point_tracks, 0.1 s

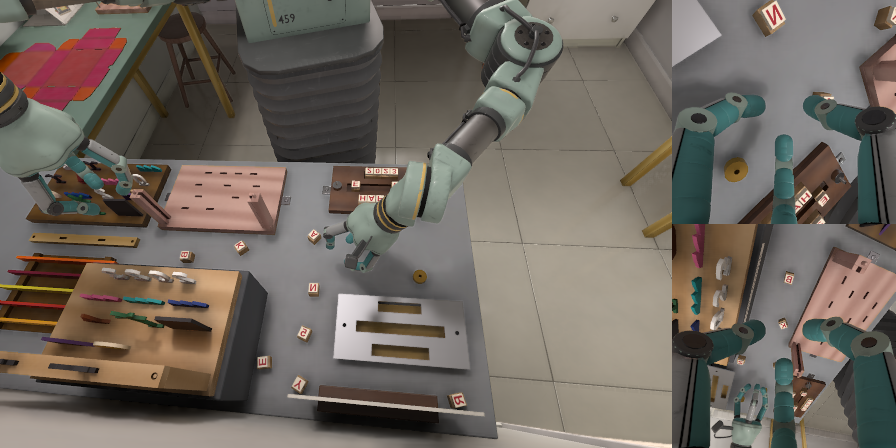R -348 -48 468, 7 49 87, 26 -85 46, 38, tips 0 -27 146, 24 13 147, -23 13 147. L 17 48 633, -45 39 80, -89 -27 -37, 39, tips 0 28 147, 24 -13 147, -24 -14 147. Base. Camera 640, -7 -49 -87
0: (25.4, 130.8, 0.363)
1: (88.4, 206.9, 0.454)
2: (111.7, 175.5, 0.481)
3: (0.000, -0.027, 0.146)
4: (0.024, 0.013, 0.147)
5: (-0.023, 0.013, 0.147)
10: (376.6, 223.5, 0.536)
11: (330.2, 243.2, 0.622)
12: (356.0, 250.4, 0.643)
13: (0.000, 0.028, 0.147)
14: (0.024, -0.013, 0.147)
15: (-0.024, -0.014, 0.147)
base: (0.000, 0.000, 0.000)

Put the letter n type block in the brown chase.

0: (25.5, 131.0, 0.363)
1: (88.4, 207.2, 0.454)
2: (111.8, 175.6, 0.481)
4: (0.023, 0.014, 0.147)
5: (-0.024, 0.014, 0.147)
10: (354.5, 249.8, 0.519)
11: (310.4, 267.9, 0.604)
12: (337.7, 274.1, 0.625)
13: (0.000, 0.027, 0.147)
15: (-0.024, -0.013, 0.147)
